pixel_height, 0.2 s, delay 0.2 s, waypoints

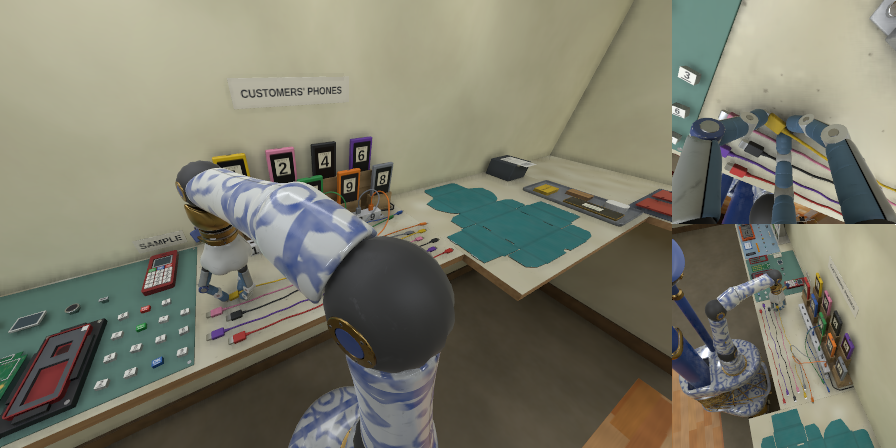R -215 402 322, -3 100 -1, 87 3 49, 20, tips 0 -29 146, 10 6 147, -12 7 147. Base. Head -26 35. Camera 417, 0 57 82, 100 0 0

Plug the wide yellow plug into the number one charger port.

R237289016500500500481t500514495i483490488m518489488 B501499500
